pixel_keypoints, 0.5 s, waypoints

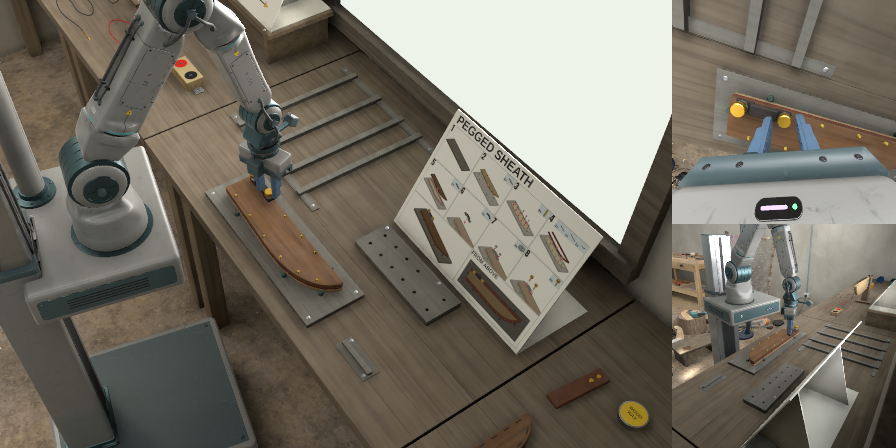R -151 -80 1832, 1 66 75, 82 43 -38, 33. Base. Camera 2190, -1 -66 -75

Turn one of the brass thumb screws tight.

R428388500421451490442440509 B500500500
